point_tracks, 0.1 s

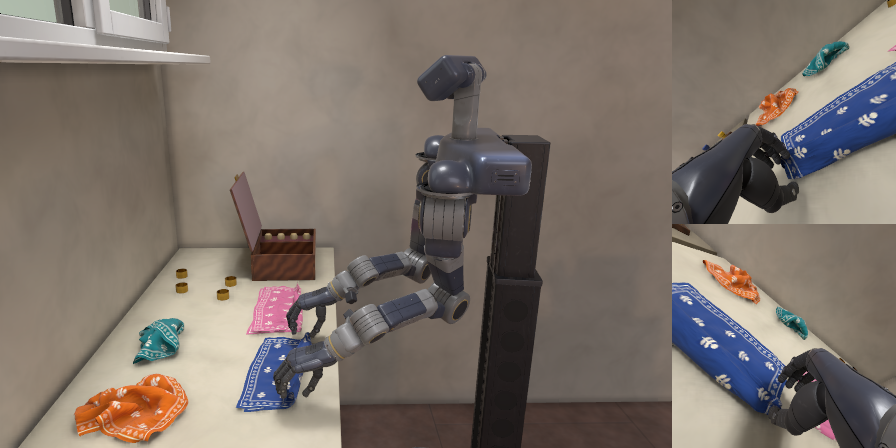R -90 297 1431, -26 92 28, -97 -24 -10, 35, tips 15 22 125, 21 71 126, 4 71 125, -12 72 121, -28 74 110. L -92 376 1173, -26 92 28, 96 24 10, 34, tips 15 -23 124, 21 -71 126, 4 -72 125, -13 -72 122, -28 -74 109. Base. Camera 1542, 0 -96 -29
0: (313.4, 291.6, 1.397)
1: (312.3, 332.1, 1.434)
2: (293.1, 327.7, 1.428)
3: (0.015, 0.022, 0.125)
4: (0.021, 0.071, 0.126)
5: (0.004, 0.071, 0.125)
6: (-0.012, 0.072, 0.121)
7: (-0.028, 0.074, 0.110)
10: (307.6, 342.6, 1.140)
11: (306.1, 390.5, 1.175)
12: (283.0, 385.5, 1.170)
13: (0.015, -0.023, 0.124)
14: (0.021, -0.071, 0.126)
15: (0.004, -0.072, 0.125)
16: (-0.013, -0.072, 0.122)
17: (-0.028, -0.074, 0.109)
base: (0.000, 0.000, 0.000)

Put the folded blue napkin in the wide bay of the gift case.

0: (313.2, 290.4, 1.397)
1: (312.7, 331.0, 1.433)
2: (292.9, 326.7, 1.427)
3: (0.015, 0.018, 0.125)
4: (0.021, 0.075, 0.126)
5: (0.004, 0.075, 0.125)
6: (-0.012, 0.076, 0.121)
7: (-0.028, 0.078, 0.110)
10: (307.1, 341.3, 1.138)
11: (306.7, 389.5, 1.174)
12: (282.5, 384.3, 1.169)
13: (0.015, -0.018, 0.124)
14: (0.021, -0.075, 0.126)
15: (0.004, -0.076, 0.125)
16: (-0.013, -0.076, 0.122)
17: (-0.027, -0.078, 0.109)
